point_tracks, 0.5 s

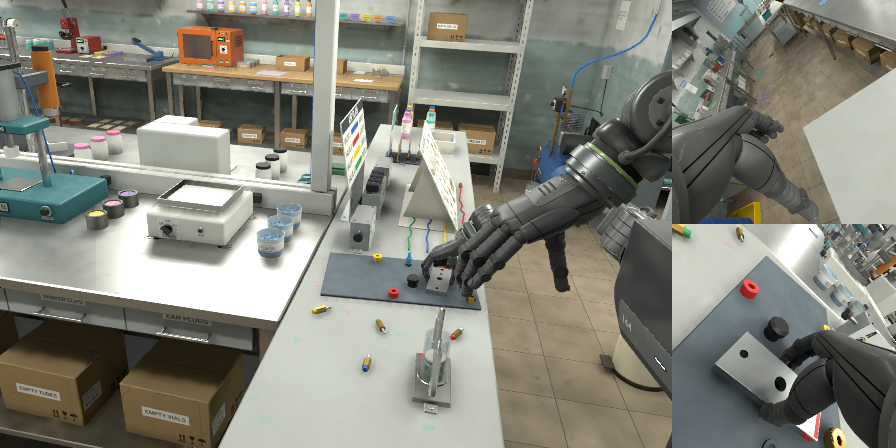R 273 144 1409, -5 91 41, -95 -17 26, 48, tips 13 9 105, 20 69 105, 5 69 105, -8 34 50, -18 33 45. L 178 57 538, -5 91 41, 100 5 -1, 81, tips 13 10 103, 18 -89 104, 3 -90 105, -11 -90 102, -24 -88 86. Base. Camera 719, 5 -91 -41
0: (444.5, 236.7, 1.360)
1: (451.5, 280.2, 1.400)
2: (425.8, 275.3, 1.418)
3: (0.013, 0.009, 0.105)
4: (0.020, 0.069, 0.105)
5: (0.005, 0.069, 0.105)
6: (-0.008, 0.034, 0.050)
7: (-0.018, 0.033, 0.045)
10: (535.7, 165.3, 0.489)
11: (561.9, 281.9, 0.538)
12: (461.9, 276.6, 0.538)
13: (0.013, 0.010, 0.103)
14: (0.018, -0.089, 0.104)
15: (0.003, -0.090, 0.105)
16: (-0.011, -0.090, 0.102)
17: (-0.024, -0.088, 0.086)
base: (0.000, 0.000, 0.000)

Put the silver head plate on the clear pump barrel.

0: (447.2, 225.5, 1.266)
1: (451.5, 271.8, 1.308)
2: (430.0, 268.0, 1.321)
3: (0.014, 0.021, 0.104)
4: (0.020, 0.063, 0.105)
5: (0.005, 0.063, 0.104)
6: (-0.008, 0.034, 0.048)
7: (-0.017, 0.034, 0.044)
10: (536.0, 165.4, 0.488)
11: (562.1, 282.0, 0.537)
12: (462.1, 276.6, 0.538)
